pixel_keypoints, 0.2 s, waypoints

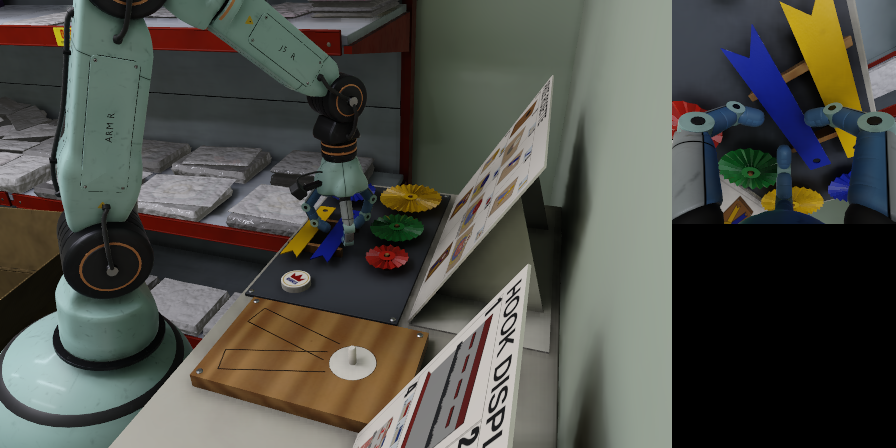R 13 17 950, 5 87 49, -16 -47 87, 49, tips 0 -32 134, 28 16 133, -28 16 133. Camera 498, -5 -87 -49

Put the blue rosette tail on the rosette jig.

R503425502510529505503503500i500500500m500500500
